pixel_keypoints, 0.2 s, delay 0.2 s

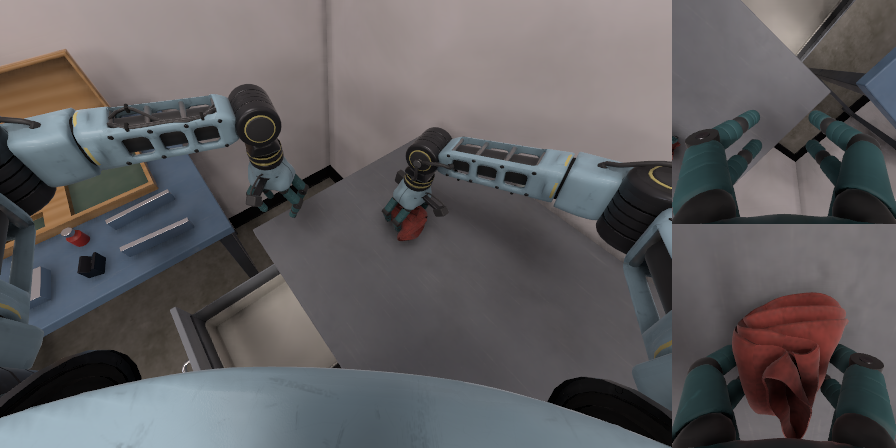R 176 -22 682, 0 52 85, -81 50 -31, 52, tips 19 -33 131, 19 35 131, -19 34 131, -19 -35 131. L -122 -46 579, 0 52 85, -97 -20 12, 50, tips 19 33 131, 19 -33 131, -19 -33 131, -19 34 131. Base. Head 3 58. Camera 786, 0 -52 -85

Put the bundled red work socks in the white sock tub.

R578441501569483489563489512t500520497i500474495m500474495r500527496 L433410500431463499458472501t500500500i500500500m500499500r500500500 B500500500 E500499
